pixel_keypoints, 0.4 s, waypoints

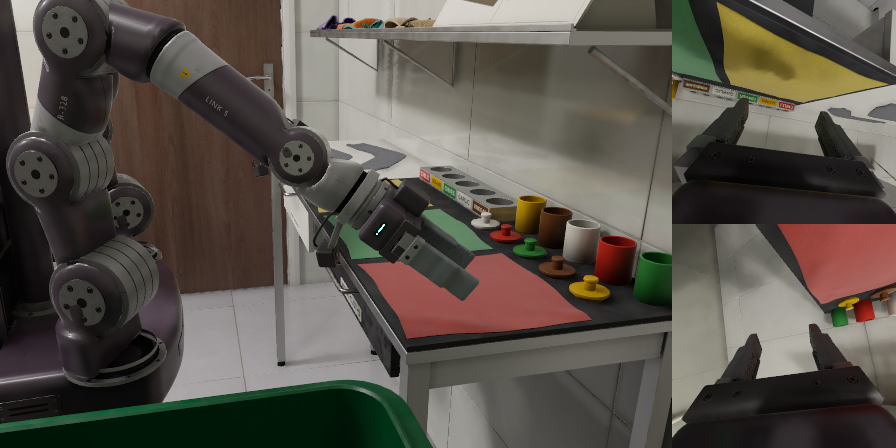R 142 53 666, 81 58 5, 16 -30 94, 68. L -24 -131 1284, 72 43 55, -48 -27 83, 94. Base. Camera 1208, 0 -95 -31

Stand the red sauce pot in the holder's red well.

R537477496624593497621549497 L446367498476402498500416498 B513519500
